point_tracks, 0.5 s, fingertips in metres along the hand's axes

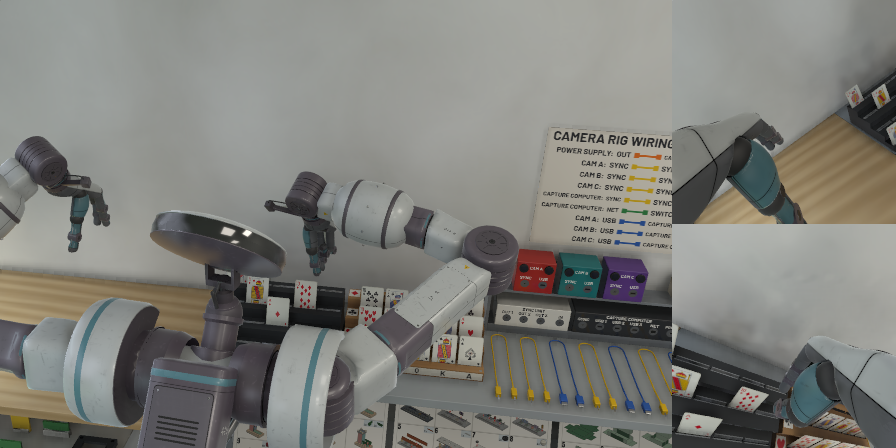R -42 107 1899, 1 95 30, 37 -28 88, 3, tips 21 41 154, 24 75 156, 9 54 92. L -593 19 1772, -4 90 43, -20 42 -89, 119, tips 21 14 152, 30 -130 154, 6 -130 154. Camera 1117, 4 -90 -44
0: (317.8, 220.3, 1.862)
1: (317.0, 266.4, 1.888)
2: (320.5, 263.4, 1.909)
3 thumb: (0.021, 0.041, 0.154)
4 index: (0.024, 0.075, 0.156)
5 middle: (0.009, 0.054, 0.092)
10: (82.0, 184.7, 1.720)
11: (72.6, 243.8, 1.711)
12: (101.3, 218.8, 1.834)
13 thumb: (0.021, 0.014, 0.152)
14 index: (0.030, -0.130, 0.154)
15 middle: (0.006, -0.130, 0.154)

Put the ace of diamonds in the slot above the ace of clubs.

0: (278.7, 240.4, 1.851)
1: (279.1, 285.2, 1.887)
2: (282.8, 281.3, 1.907)
4 index: (0.024, 0.076, 0.156)
10: (82.0, 184.6, 1.720)
11: (72.7, 243.7, 1.710)
12: (101.4, 218.8, 1.834)
